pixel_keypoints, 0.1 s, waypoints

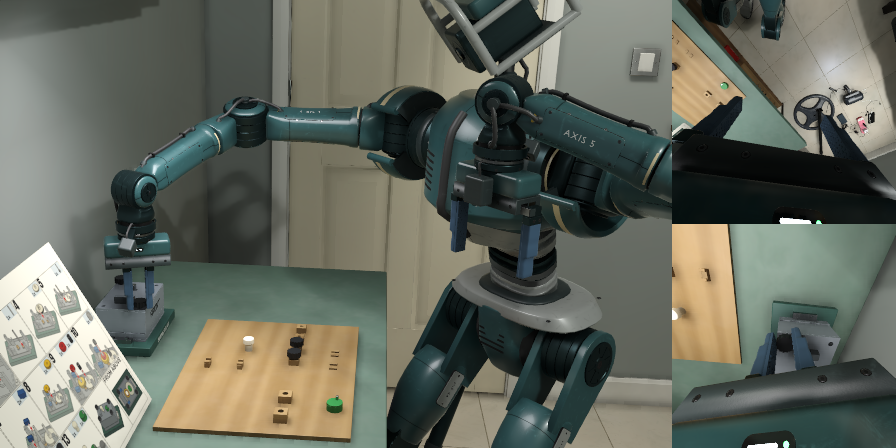R -352 139 1447, -3 95 31, -96 6 -28, 22. L 208 42 1088, -3 95 30, 60 26 -76, 110. Base. Camera 671, 3 -95 -30

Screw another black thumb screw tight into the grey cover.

R300518500311615493293610507 L660416500 B500500500
